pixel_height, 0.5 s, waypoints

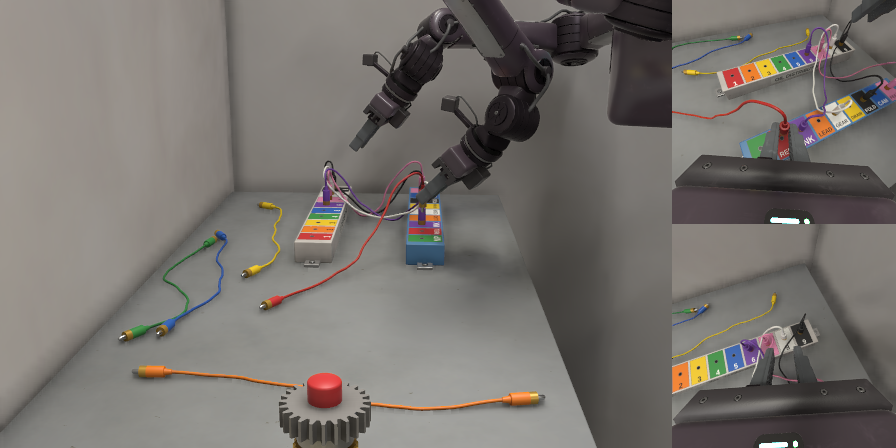R 44 286 1574, -57 79 23, 36 0 93, 27. L 154 331 1314, -58 70 42, 58 0 81, 13. Base. Camera 437, 0 28 96, 100 1 0

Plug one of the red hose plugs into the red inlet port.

R358142151499500500500 L426207081500500500487 B500500500
